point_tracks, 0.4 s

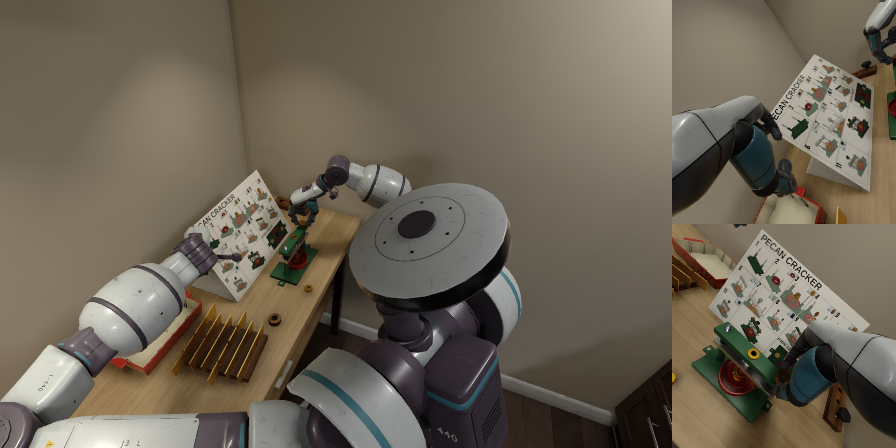R -124 -10 1356, -6 78 63, -99 -11 4, 12, tips 20 36 153, 24 82 155, 9 55 88. L -399 100 1081, -25 55 80, 30 82 -48, 23, tips 24 -28 133, 25 -89 136, 9 -54 93. Base. Camera 1011, 6 -78 -63
0: (302.0, 193.9, 1.280)
1: (306.1, 220.9, 1.355)
2: (297.8, 219.9, 1.356)
3: (0.020, 0.036, 0.153)
4: (0.024, 0.082, 0.155)
5: (0.009, 0.055, 0.088)
10: (199.0, 235.5, 0.986)
11: (202.0, 263.0, 1.071)
12: (200.1, 250.5, 1.091)
13: (0.024, -0.028, 0.133)
14: (0.025, -0.089, 0.136)
15: (0.009, -0.054, 0.093)
base: (0.000, 0.000, 0.000)

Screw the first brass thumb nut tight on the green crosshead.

0: (301.9, 193.9, 1.280)
1: (306.2, 220.9, 1.355)
2: (297.6, 219.9, 1.356)
3: (0.007, 0.038, 0.153)
4: (0.036, 0.081, 0.154)
10: (199.0, 235.5, 0.985)
11: (202.0, 263.0, 1.071)
12: (200.1, 250.5, 1.091)
14: (0.025, -0.089, 0.135)
15: (0.009, -0.055, 0.092)
